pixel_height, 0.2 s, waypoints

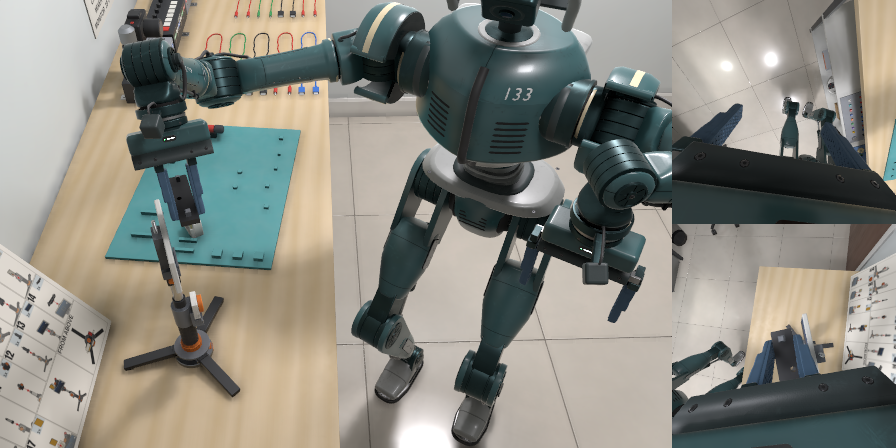R -219 646 667, 17 86 -47, -94 0 -35, 27. L 311 672 531, 0 100 0, -85 0 53, 110. Base. Camera 1025, 0 71 70, 100 0 0

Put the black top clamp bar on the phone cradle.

R175214373501501499474 L569291354 B499500500
